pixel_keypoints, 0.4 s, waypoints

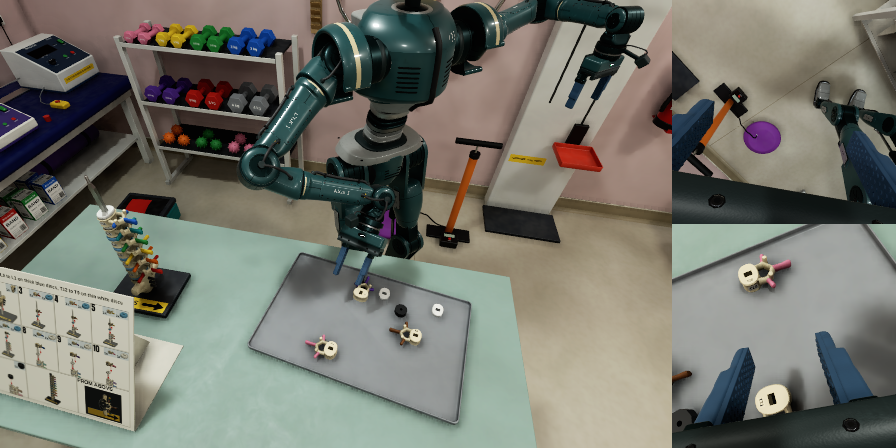R 30 128 917, -37 93 6, -87 -37 34, 52. L 719 -362 1068, -2 72 70, -87 33 -37, 110. Base. Camera 840, 2 -71 -70

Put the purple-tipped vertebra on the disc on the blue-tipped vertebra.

R540516531539590530513576525 L766249500 B500500500
